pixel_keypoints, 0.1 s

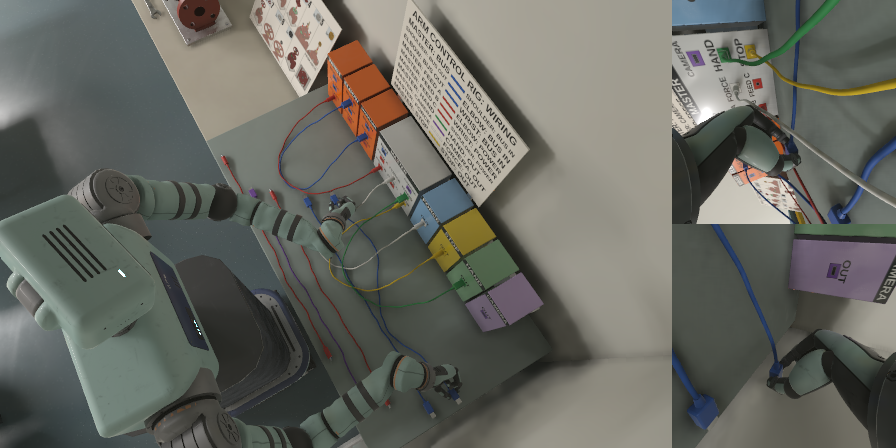R 293 420 1108, 43 80 41, 82 -54 19, 6, tips 13 25 104, 13 50 105, 6 37 53. L 3 -65 1292, -36 -43 83, -88 44 -15, 6, tips 13 -24 104, 13 -50 105, 5 -37 56. Base. Camera 2058, 1 -32 -95

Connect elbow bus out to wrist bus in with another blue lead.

R586710471602762473608755472t501511497i502490496m500500500 L506495469489469472494465471t501494499i501506498m500500500 B500500500
